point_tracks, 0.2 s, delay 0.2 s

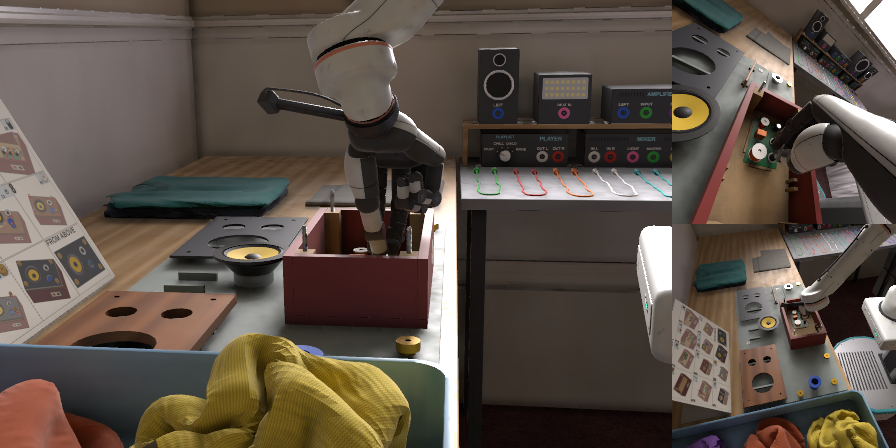R 61 24 1077, 4 96 29, 39 -28 88, 0, tips 21 58 176, 34 71 178, 9 73 177, -14 59 84, -31 58 76. Base. Camera 347, -2 -97 -23
0: (378.2, 152.6, 1.043)
1: (378.2, 243.8, 1.068)
2: (383.3, 239.2, 1.086)
3: (0.021, 0.058, 0.176)
4: (0.034, 0.071, 0.178)
5: (0.009, 0.073, 0.177)
6: (-0.014, 0.059, 0.084)
7: (-0.031, 0.058, 0.076)
base: (0.000, 0.000, 0.000)

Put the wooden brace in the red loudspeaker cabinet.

0: (378.2, 150.9, 1.042)
1: (378.3, 242.1, 1.068)
2: (383.4, 237.6, 1.086)
3: (0.021, 0.060, 0.176)
4: (0.033, 0.073, 0.177)
5: (0.009, 0.074, 0.177)
6: (-0.015, 0.059, 0.084)
7: (-0.030, 0.057, 0.076)
